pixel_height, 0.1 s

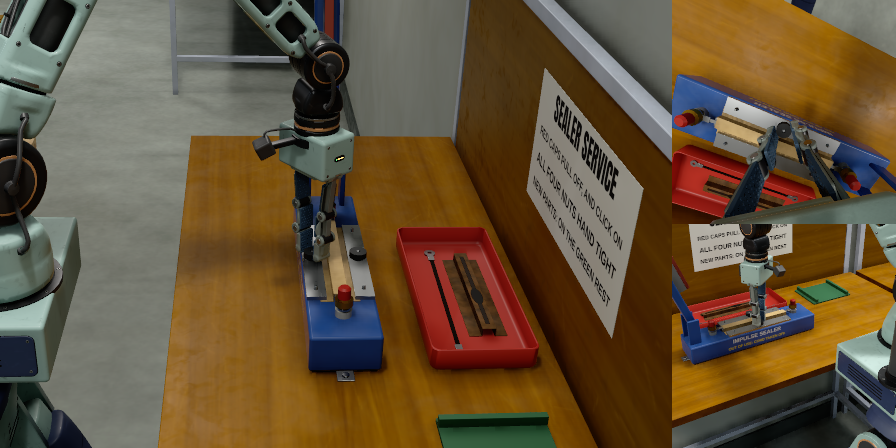R -4 710 1269, 0 100 0, -69 0 73, 24. Base. Camera 806, 2 47 88, 100 -4 0

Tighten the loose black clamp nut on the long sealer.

R312241096500499500476 B500500500
